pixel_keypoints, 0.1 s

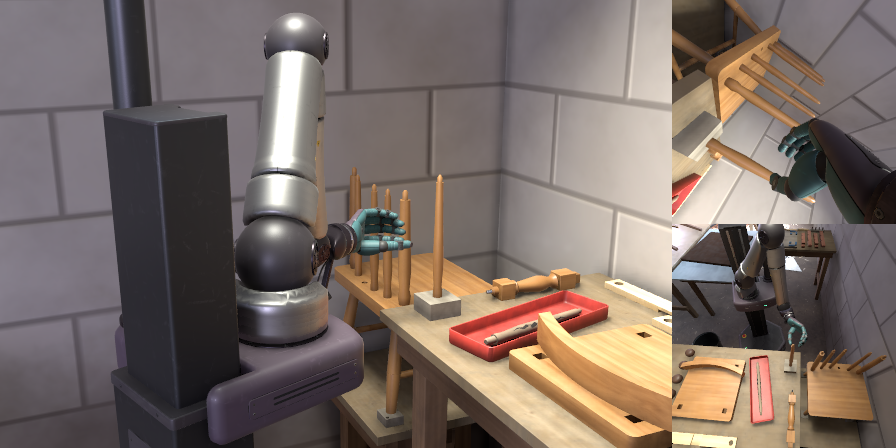R 128 33 1497, 97 3 23, -21 -26 94, 33, tips 15 23 124, 21 71 125, 4 71 126, -13 71 122, -27 73 109. Base. Camera 595, -1 -96 -27

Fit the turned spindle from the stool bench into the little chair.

R516520503579529500570516504t500499500i500500500m500500500
